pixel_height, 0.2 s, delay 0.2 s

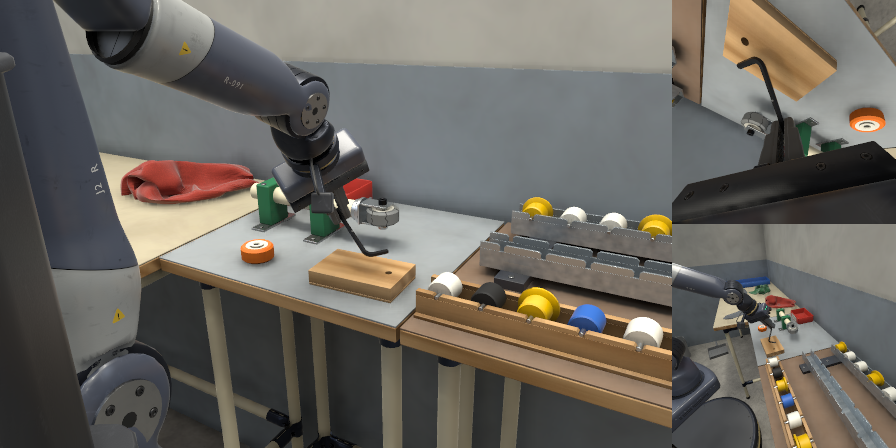R -10 295 791, 21 81 55, -88 40 -25, 5. Base. Camera 384, -2 37 93, 100 5 0

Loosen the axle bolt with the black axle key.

R377182119535564562495
